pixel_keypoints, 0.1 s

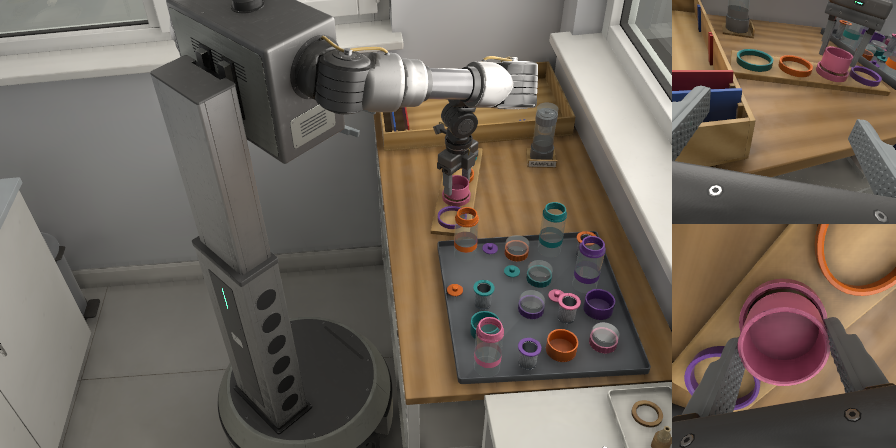R 324 -107 1915, 9 73 67, 73 -50 46, 62. L 81 -299 2078, 90 35 -24, -43 64 -64, 110. Base. Camera 1305, -9 -73 -68

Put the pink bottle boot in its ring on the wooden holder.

R620393506610456507628436504 L490326500 B500500500
